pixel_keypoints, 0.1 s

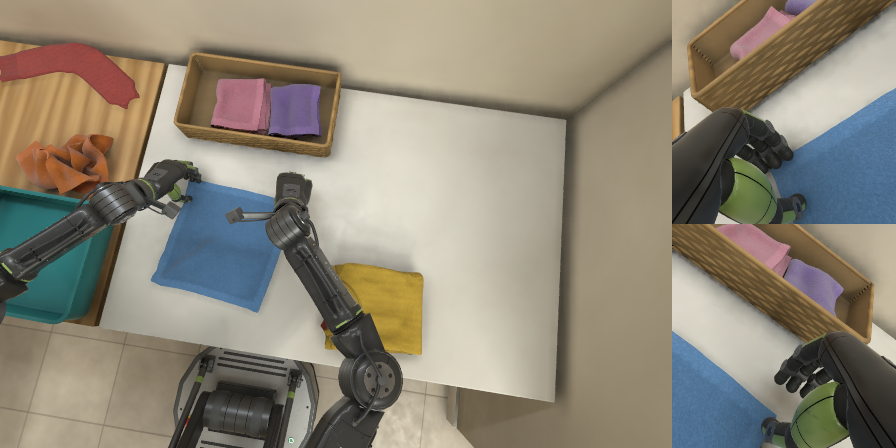R -119 -60 877, -13 18 97, 7 -98 19, 34, tips 15 22 124, 21 72 126, 4 71 125, -13 72 121, -28 73 109. L -357 -88 914, 13 23 96, -26 95 -19, 34, tips 15 -22 124, 21 -71 125, 4 -71 125, -12 -72 121, -28 -73 109. Base. Camera 897, 0 -19 -98

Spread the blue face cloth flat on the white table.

R449439500t500499500m500500500r500499500l500500500 L329415503352459502361425504t501500500i500500500m499496501r500500500l499500501 B500500500
